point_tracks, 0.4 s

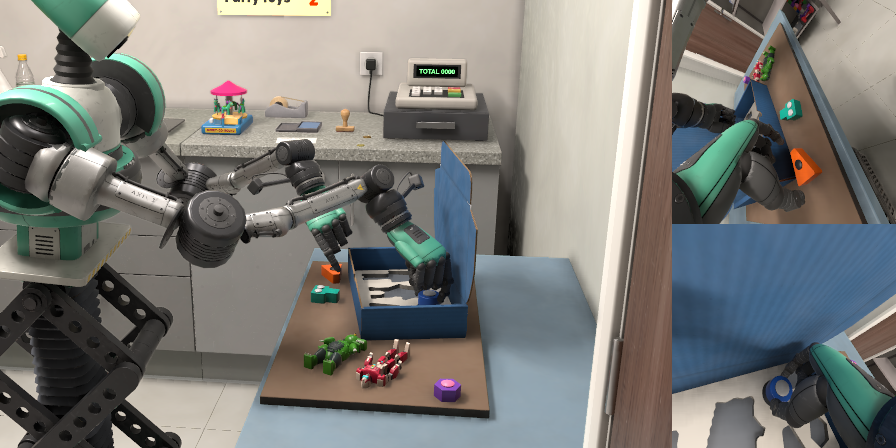R 170 124 1480, 8 91 40, 74 21 -63, 19, tips 15 23 124, 15 70 125, 6 45 63, -10 42 56, -22 42 51. L -7 64 1640, 35 83 44, -19 -39 90, 50, tips 15 -2 124, 15 -91 125, 6 -44 74, -10 -40 66, -21 -39 59. Camera 654, 0 -95 -32
0: (426.7, 231.2, 1.431)
1: (420.2, 288.6, 1.492)
2: (438.0, 294.5, 1.467)
3: (0.015, 0.023, 0.124)
4: (0.015, 0.070, 0.125)
5: (0.006, 0.045, 0.063)
6: (-0.010, 0.042, 0.056)
7: (-0.022, 0.042, 0.051)
10: (309.4, 204.8, 1.588)
11: (328.2, 247.6, 1.672)
12: (334.7, 262.7, 1.609)
13: (0.015, -0.002, 0.124)
14: (0.015, -0.091, 0.125)
15: (0.006, -0.044, 0.074)
16: (-0.010, -0.040, 0.066)
17: (-0.021, -0.039, 0.059)

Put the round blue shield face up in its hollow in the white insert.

0: (427.0, 232.5, 1.434)
1: (424.0, 290.8, 1.491)
2: (435.1, 294.4, 1.475)
3: (0.016, 0.048, 0.116)
4: (0.019, 0.046, 0.117)
6: (-0.010, 0.043, 0.056)
7: (-0.021, 0.042, 0.051)
10: (309.5, 204.8, 1.588)
11: (328.2, 247.7, 1.672)
12: (334.7, 262.8, 1.608)
17: (-0.020, -0.039, 0.059)
